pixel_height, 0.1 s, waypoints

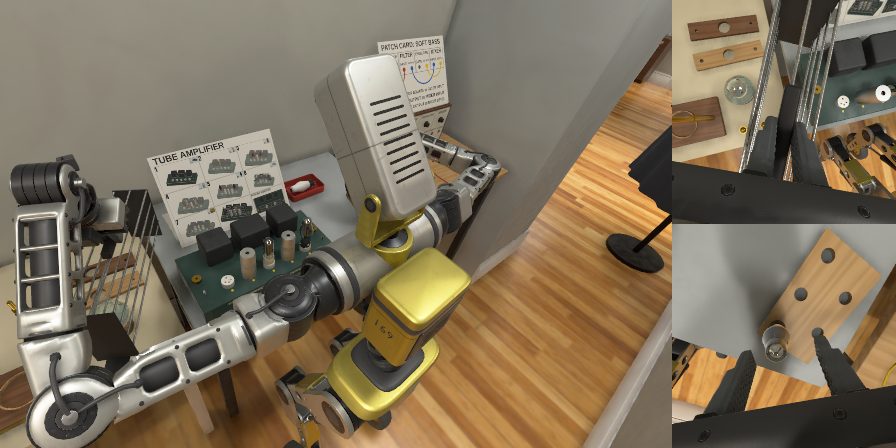R 238 709 990, -5 100 6, 29 -4 96, 59. L -372 509 453, -9 91 41, 98 0 22, 16. Base. Camera 885, 8 68 73, 99 -12 0

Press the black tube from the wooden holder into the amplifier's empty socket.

R380189160495455494500 L108235378500501500485 B500500500
